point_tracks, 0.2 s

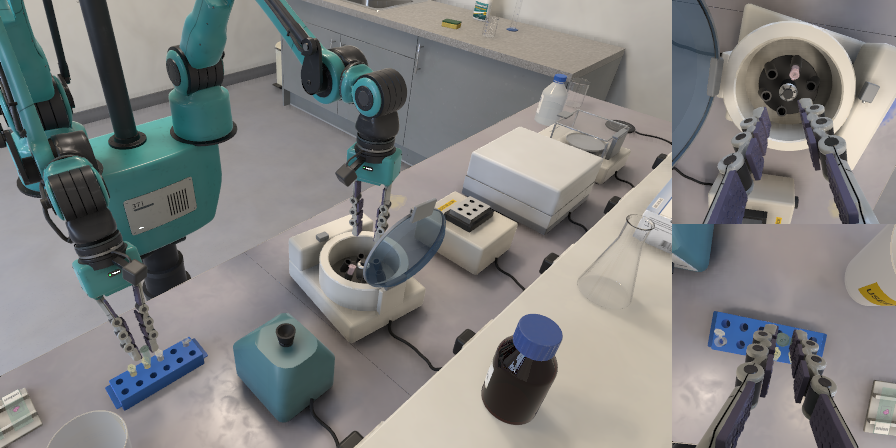R -309 190 754, 19 91 37, -75 38 -54, 14. L 60 7 883, -3 82 57, -90 -27 35, 30. Camera 727, 4 -79 -61
0: (112.6, 277.0, 0.710)
1: (150.6, 337.1, 0.763)
2: (129.5, 348.2, 0.744)
10: (372.2, 169.4, 0.815)
11: (355.1, 222.8, 0.892)
12: (380.1, 230.3, 0.874)

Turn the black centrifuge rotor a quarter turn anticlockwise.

0: (112.7, 277.2, 0.710)
1: (149.2, 338.1, 0.762)
2: (131.2, 347.5, 0.746)
10: (369.3, 189.3, 0.837)
11: (352.8, 237.3, 0.919)
12: (376.2, 246.3, 0.900)
